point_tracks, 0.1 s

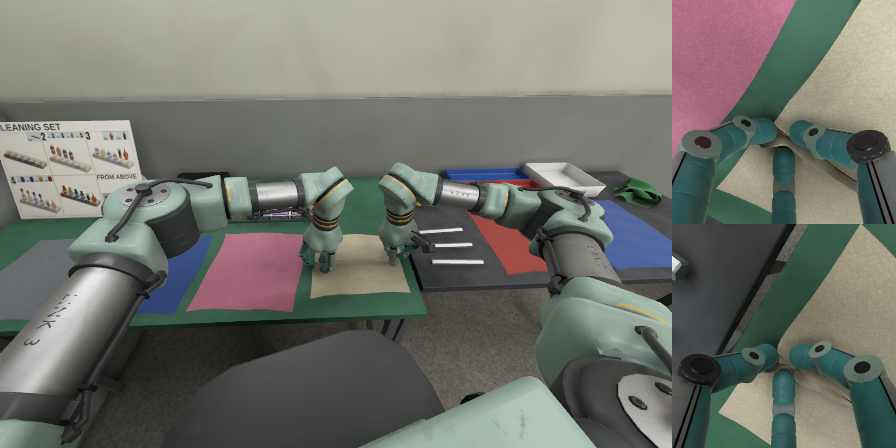R 167 91 622, 14 71 69, -99 17 2, 12, tips 0 -14 146, 12 7 145, -13 7 145. L -45 106 605, -14 73 67, 41 -57 71, 15, tips 0 14 146, 14 -8 146, -14 -8 145. Base. Head -17 43. Camera 507, 0 -73 -69
0: (397.4, 225.3, 0.539)
1: (400.8, 254.8, 0.621)
2: (389.2, 256.7, 0.622)
3: (0.000, -0.014, 0.146)
4: (0.012, 0.007, 0.145)
5: (-0.013, 0.007, 0.145)
10: (322.9, 230.8, 0.525)
11: (321.3, 257.8, 0.618)
12: (315.4, 266.8, 0.593)
13: (0.000, 0.014, 0.146)
14: (0.014, -0.008, 0.146)
15: (-0.014, -0.008, 0.145)
base: (0.000, 0.000, 0.000)
head: (-0.300, 0.750)

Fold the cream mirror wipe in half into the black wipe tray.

0: (396.1, 225.9, 0.539)
1: (397.8, 255.6, 0.622)
2: (390.0, 256.9, 0.622)
3: (0.000, 0.007, 0.133)
4: (-0.013, -0.007, 0.126)
5: (0.012, -0.007, 0.127)
10: (324.3, 231.1, 0.526)
11: (321.2, 259.8, 0.614)
12: (317.9, 265.0, 0.600)
13: (0.000, 0.004, 0.141)
14: (0.000, 0.000, 0.138)
15: (-0.001, -0.001, 0.138)
head: (-0.302, 0.750)
